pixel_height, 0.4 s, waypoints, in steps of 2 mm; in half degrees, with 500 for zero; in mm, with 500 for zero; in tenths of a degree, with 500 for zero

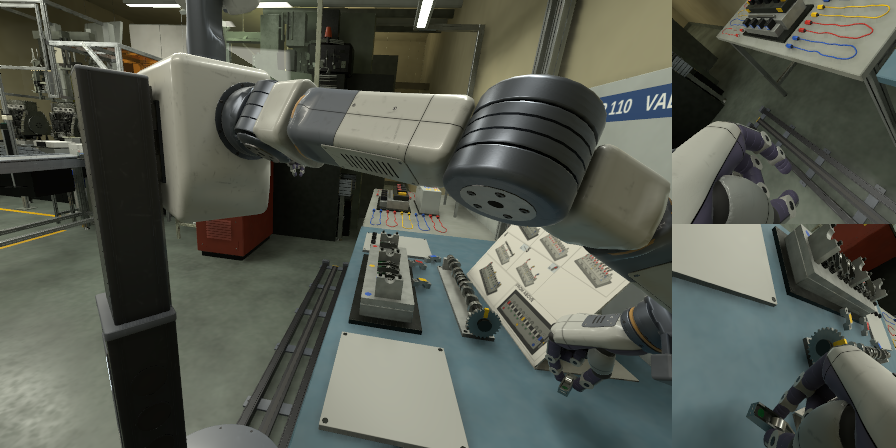R 397 346 398, 19 97 16, -62 -1 79, 1, tips 15 36 124, 16 58 126, 7 44 67, -9 40 59, -21 40 54. L -163 167 1293, 0 100 0, -52 0 -85, 0, tips 16 -48 121, 21 -80 125, 6 -43 74, -10 -40 66, -22 -39 59. Base. Camera 1270, 2 28 96, 100 -7 0

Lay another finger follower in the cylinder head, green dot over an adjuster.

R524309497500518500500t501512496i502488496m500501496r500501498l500501498 L294173551500501499500t500500500i500500500m500500500r500500500l500500500 B500500501
